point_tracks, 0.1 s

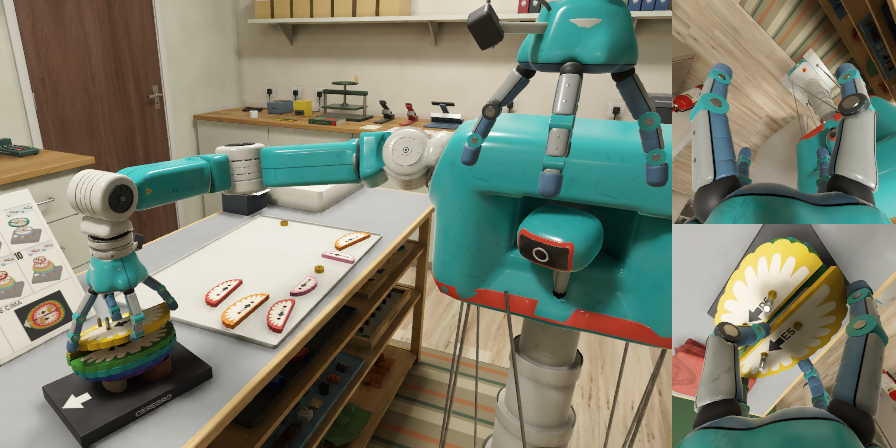R -330 159 754, -1 94 35, 73 25 -64, 46, tips 0 -28 122, 81 0 119, 0 32 122, -78 0 120. L 189 -52 412, -1 94 35, -89 -17 42, 126, tips 0 73 123, 73 0 123, 0 -73 123, -73 0 123. Base. Camera 550, 1 -94 -35
0: (112.6, 254.7, 0.712)
1: (115.3, 316.7, 0.775)
2: (134.1, 333.0, 0.733)
3: (0.000, -0.028, 0.122)
4: (0.081, 0.000, 0.119)
5: (0.000, 0.032, 0.122)
6: (-0.078, 0.000, 0.120)
10: (582.4, 8.7, 0.370)
11: (469.8, 152.9, 0.443)
12: (656.0, 172.1, 0.382)
13: (0.000, 0.073, 0.123)
14: (0.073, 0.000, 0.123)
15: (0.000, -0.073, 0.123)
16: (-0.073, 0.000, 0.123)
base: (0.000, 0.000, 0.000)

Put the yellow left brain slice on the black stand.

0: (114.1, 261.1, 0.716)
1: (118.5, 324.0, 0.775)
2: (133.1, 336.8, 0.742)
3: (0.000, -0.002, 0.109)
4: (0.078, 0.000, 0.121)
5: (0.000, -0.007, 0.100)
6: (-0.075, 0.000, 0.122)
10: (582.4, 8.8, 0.370)
11: (469.7, 153.0, 0.443)
12: (655.9, 172.2, 0.382)
